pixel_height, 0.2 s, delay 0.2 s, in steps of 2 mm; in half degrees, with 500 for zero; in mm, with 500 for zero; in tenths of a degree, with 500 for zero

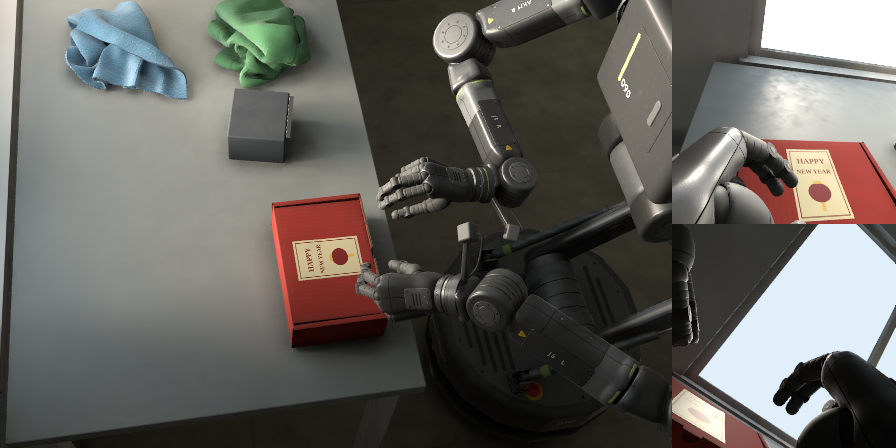R 181 1173 762, -84 53 -14, -52 -85 -9, 41, tips 15 19 124, 23 75 125, 6 75 126, -10 40 66, -21 39 60. L 156 1153 628, -24 68 69, 94 -1 33, 29, tips 15 -25 125, 24 -68 126, 6 -69 125, -10 -41 64, -22 -40 58. Base. Camera 2057, 6 85 52, 100 -7 0

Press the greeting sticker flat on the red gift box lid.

R398190452500500500501t500500500i500500500m500500500r500500500l500500500 L394280461500500500502t500501500i500499500m500499500r500501502l501500501 B500500500
